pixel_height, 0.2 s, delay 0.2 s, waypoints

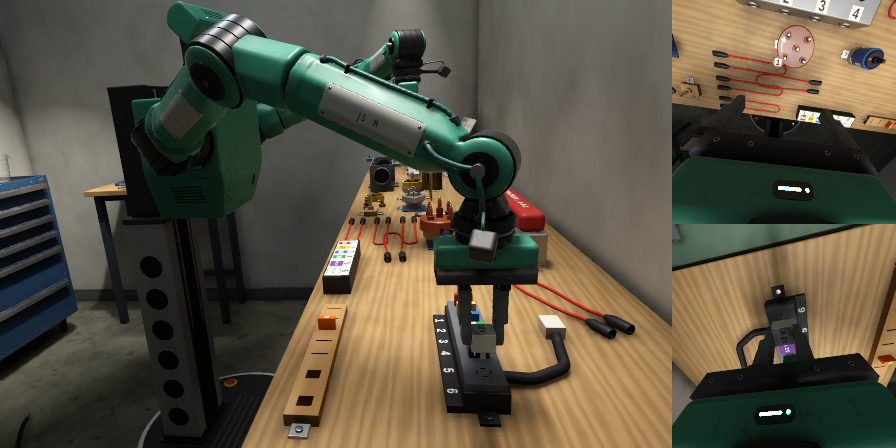R 161 283 496, 0 100 0, -99 0 14, 27. L 181 79 1155, 0 100 0, -15 0 -99, 110. Base. Camera 377, -2 26 97, 100 7 0

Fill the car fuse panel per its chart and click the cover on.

R481333093499500500473 L409132296 B500500500
